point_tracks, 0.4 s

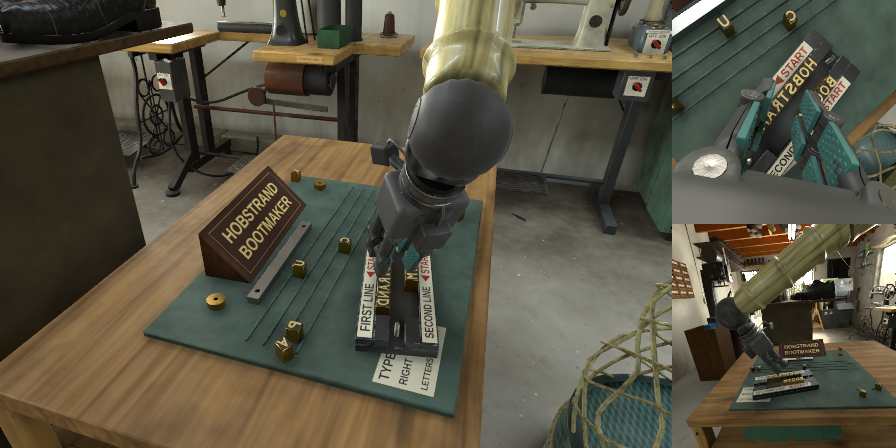R 74 36 599, -14 51 85, 95 -16 25, 29. Base. Camera 432, 0 -86 -50
0: (419.9, 199.5, 0.497)
1: (374.6, 254.0, 0.593)
2: (409.6, 247.4, 0.605)
base: (0.000, 0.000, 0.000)

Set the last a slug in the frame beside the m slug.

0: (398.8, 202.2, 0.490)
1: (337.9, 280.5, 0.543)
2: (353.3, 258.7, 0.582)
